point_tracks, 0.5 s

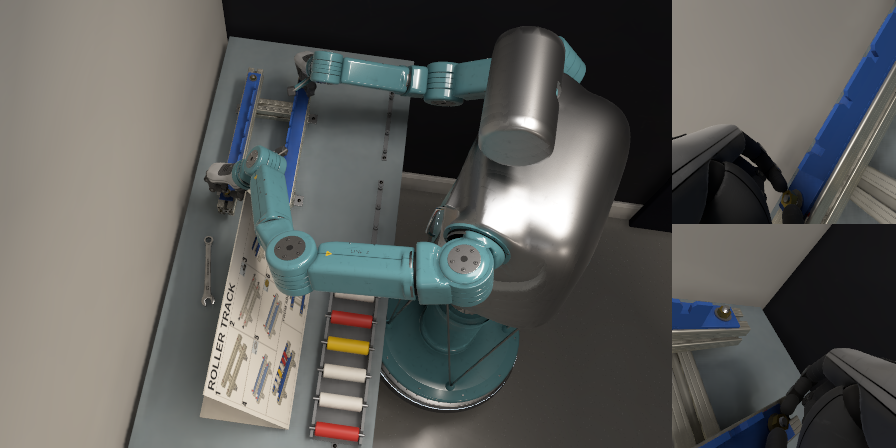R -77 -352 1819, -4 42 91, -33 -86 39, 8, tips 18 30 106, 19 61 108, 7 45 63. L -257 -68 1675, -10 53 84, 92 37 -12, 8, tips 18 -29 108, 18 -61 108, 6 -44 64. Base. Camera 2365, 4 -42 -91
0: (304.5, 53.7, 1.710)
1: (306.2, 88.2, 1.813)
2: (302.6, 79.4, 1.824)
3: (0.018, 0.030, 0.106)
4: (0.019, 0.061, 0.108)
5: (0.007, 0.045, 0.063)
10: (223.1, 162.8, 1.574)
11: (230.1, 195.8, 1.673)
12: (219.2, 191.4, 1.677)
13: (0.018, -0.029, 0.108)
14: (0.018, -0.061, 0.108)
15: (0.006, -0.044, 0.064)
base: (0.000, 0.000, 0.000)

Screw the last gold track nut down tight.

0: (302.9, 53.8, 1.709)
1: (308.9, 84.4, 1.818)
2: (297.5, 83.1, 1.818)
4: (0.018, 0.064, 0.108)
5: (0.007, 0.044, 0.072)
10: (220.5, 168.7, 1.567)
11: (231.8, 191.9, 1.679)
12: (220.0, 195.5, 1.674)
13: (0.017, -0.030, 0.107)
14: (0.017, -0.063, 0.108)
15: (0.006, -0.044, 0.073)
